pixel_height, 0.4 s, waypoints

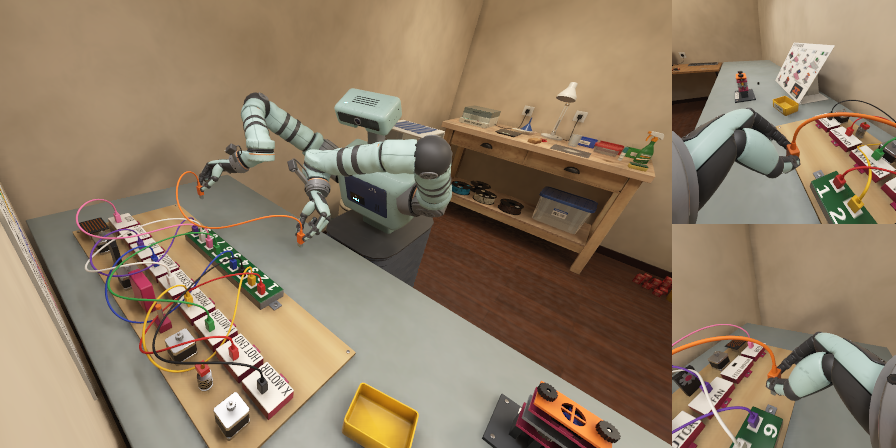R -339 399 799, -47 71 -52, -74 0 67, 4, tips 15 27 104, 13 50 105, 6 38 52. L -32 399 603, -47 71 -52, -74 0 67, 5, tips 12 -26 104, 13 -50 105, 6 -38 53. Base. Camera 565, 6 51 86, 99 -12 0

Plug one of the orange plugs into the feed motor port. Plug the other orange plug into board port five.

R201186166501500500496t501514495i503486495m500500500 L302234166500500499495t502486495i502514495m500501501 B499500500
